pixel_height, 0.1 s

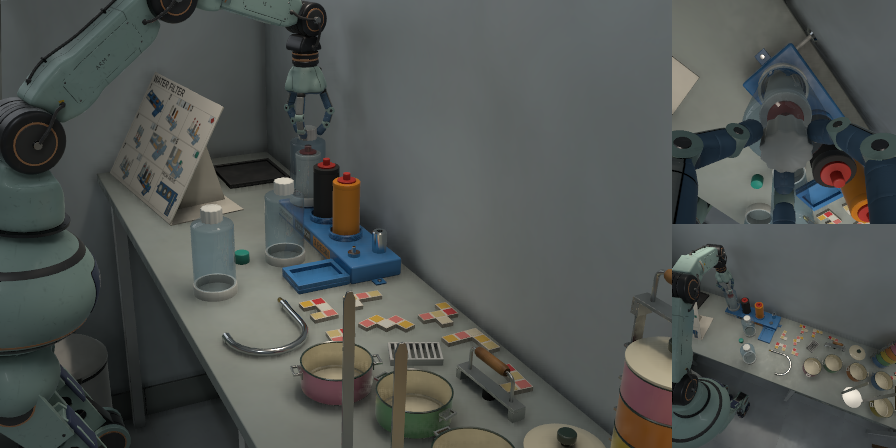R -63 557 1872, 1 100 -2, 72 -2 -70, 40, tips 0 -27 145, 24 16 147, -23 14 146. Base. Camera 777, 0 39 92, 100 -1 0

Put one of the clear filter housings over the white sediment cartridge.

R306128221499451500503t500498500i501500500m499501500 B500500500
